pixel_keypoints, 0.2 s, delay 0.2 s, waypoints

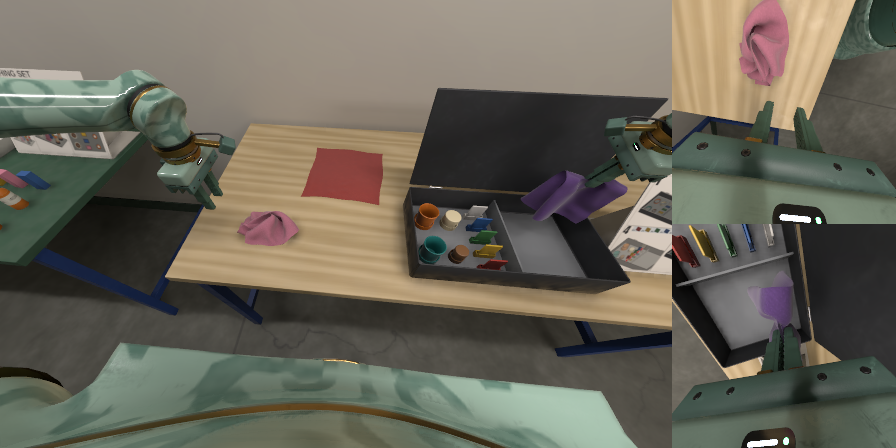R 602 -102 524, 3 41 91, 11 -91 40, 4. L -282 -60 512, 0 57 82, -11 82 -57, 30. Base. Head 5 55. Camera 606, 0 -57 -82

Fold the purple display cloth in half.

R801394578745449563742441557 L348396498372472501381448500 B500500500 E496498
